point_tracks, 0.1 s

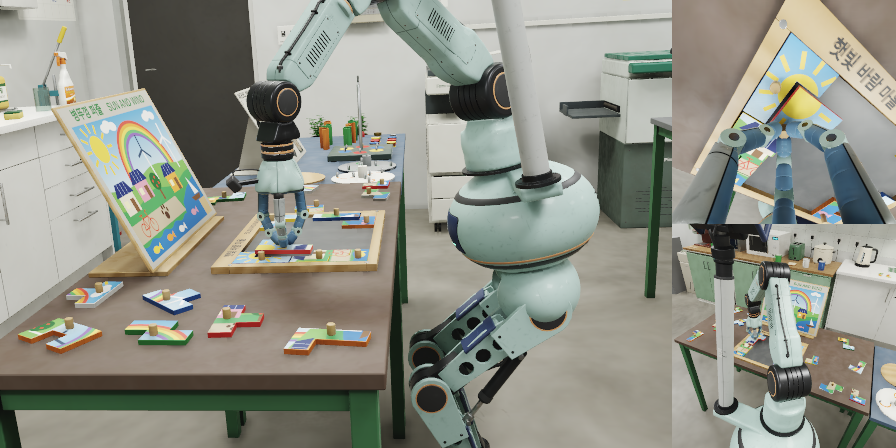R -97 26 1327, 5 97 26, 0 -26 97, 6, tips 0 -11 146, 10 6 146, -9 5 147. Base. Camera 402, -6 -97 -26
0: (278.1, 173.4, 1.296)
1: (282.1, 238.9, 1.314)
2: (283.2, 235.0, 1.339)
3: (0.000, -0.011, 0.146)
4: (0.010, 0.006, 0.146)
5: (-0.009, 0.005, 0.147)
base: (0.000, 0.000, 0.000)

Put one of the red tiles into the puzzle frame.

0: (276.6, 174.5, 1.295)
1: (282.5, 239.3, 1.317)
2: (283.2, 235.8, 1.339)
3: (0.000, 0.005, 0.138)
4: (-0.010, -0.005, 0.133)
5: (0.011, -0.006, 0.132)
